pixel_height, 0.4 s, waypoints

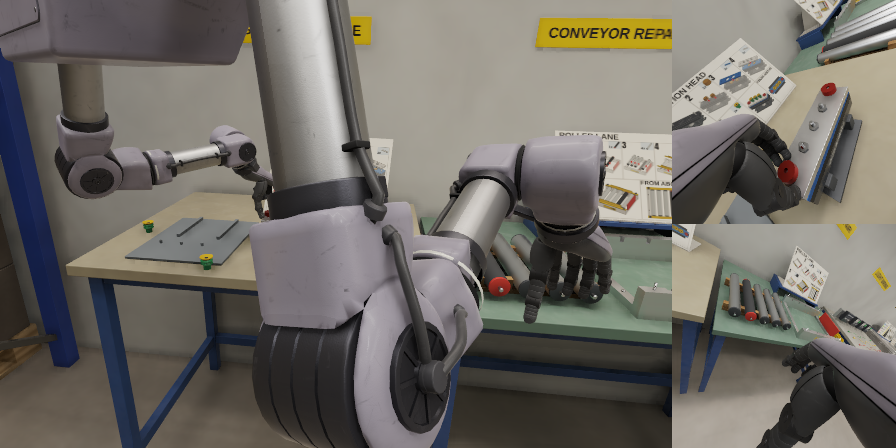R 300 278 495, 0 100 0, 71 0 71, 96, tips 15 -12 123, 26 105 124, 5 106 125, -16 106 122, -40 102 103. L -175 340 1053, 0 100 -1, -66 0 -75, 35, tips 15 -22 124, 23 -72 126, 5 -72 125, -11 -40 66, -27 -38 59. Base. Camera 444, 1 33 94, 100 -2 0

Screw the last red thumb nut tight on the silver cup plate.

R546298167t500500500i500500500m500500500r500500500l500500500 L269211105500394501499t500500500i500500500m500500500r500500500l500500500 B500500500
